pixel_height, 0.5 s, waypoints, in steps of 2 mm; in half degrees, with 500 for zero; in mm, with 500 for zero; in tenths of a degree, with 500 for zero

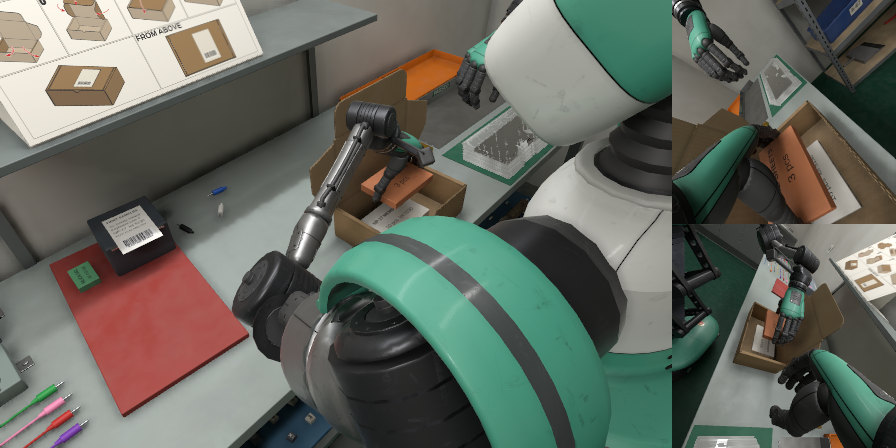R 296 468 895, 0 100 0, -90 0 -43, 32, tips 15 24 124, 21 70 126, 4 70 125, -13 71 121, -27 73 109. L 107 563 745, -10 99 12, -68 2 -73, 96, tips 15 21 118, 21 -114 120, 4 -112 122, -12 -113 119, -28 -104 103. Base. Camera 1470, -2 67 74, 100 3 0

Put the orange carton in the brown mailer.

R484098501500500500499t500500500i500501500m500499500l500500500 L397196433t498492502i500513505m500506501r500503501l500500500 B500500500
